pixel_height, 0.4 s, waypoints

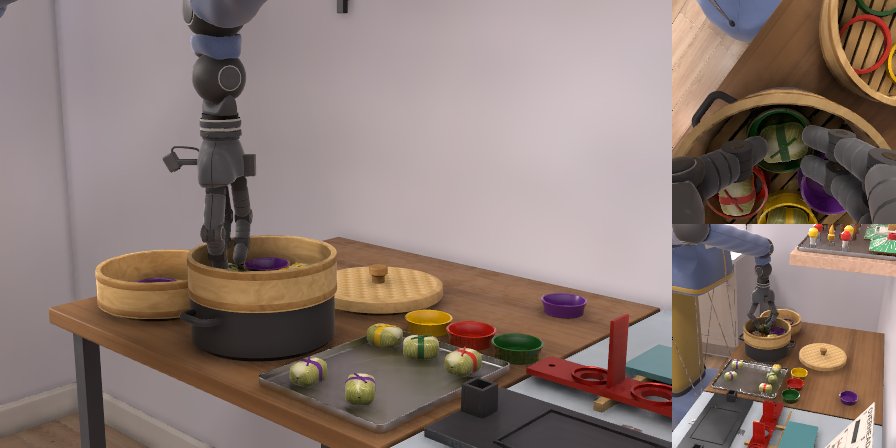R -167 344 1316, 0 100 0, 14 0 99, 31, tips 0 -27 177, 15 26 178, -15 27 177. Base. Camera 471, 0 22 98, 100 1 0

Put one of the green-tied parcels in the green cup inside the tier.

R224255127500500500489t500509500i500498500m500499500 B500500500
